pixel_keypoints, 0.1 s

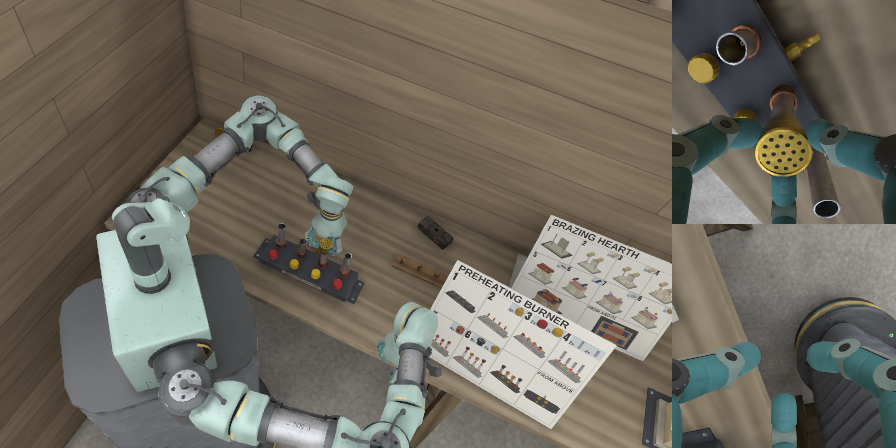R 144 349 1303, -11 58 81, -93 22 -28, 36, tips 0 -26 146, 23 13 146, -23 13 147. L -28 56 1483, -10 58 81, 43 -71 56, 32, tips 0 24 147, 22 -12 147, -20 -12 146. Base. Camera 2232, 10 -58 -81

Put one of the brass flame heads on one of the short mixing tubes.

R567680500568702501546714499t500500500i500500500m500500500 L493493503492523500486537506t500489496i486508494m513508494 B500500500
